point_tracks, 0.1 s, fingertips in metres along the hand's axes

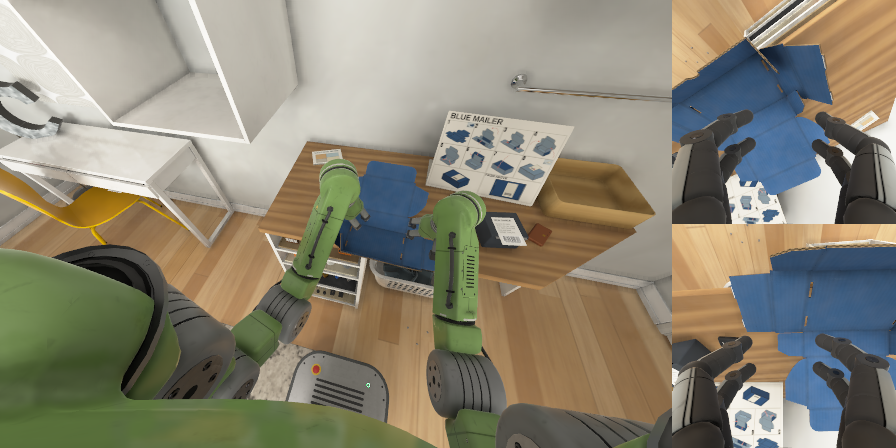R 285 33 700, 14 22 97, -96 -21 19, 70, tips 18 -43 147, 18 43 147, -18 43 147, -18 -43 147. L 41 -38 702, 14 18 97, -69 -69 22, 69, tips 18 43 147, 18 -43 147, -18 -42 147, -18 43 147. Base. Camera 724, -3 -59 -81
0: (437.8, 225.5, 0.585)
1: (441.2, 236.9, 0.692)
2: (411.4, 230.5, 0.709)
3 thumb: (0.018, -0.043, 0.147)
4 index: (0.018, 0.043, 0.147)
5 middle: (-0.018, 0.043, 0.147)
6 ring: (-0.018, -0.043, 0.147)
10: (344.5, 200.1, 0.585)
11: (338.3, 201.3, 0.712)
12: (358.4, 220.4, 0.692)
13 thumb: (0.018, 0.043, 0.147)
14 index: (0.018, -0.043, 0.147)
15 middle: (-0.018, -0.042, 0.147)
16 ring: (-0.018, 0.043, 0.147)
base: (0.000, 0.000, 0.000)

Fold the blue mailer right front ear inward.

0: (445.3, 226.3, 0.578)
1: (447.9, 237.7, 0.685)
2: (417.5, 231.3, 0.702)
3 thumb: (0.018, -0.042, 0.146)
5 middle: (-0.018, 0.042, 0.147)
10: (347.3, 199.5, 0.584)
11: (338.4, 204.4, 0.710)
12: (363.2, 218.0, 0.690)
13 thumb: (0.018, 0.042, 0.147)
16 ring: (-0.018, 0.042, 0.146)
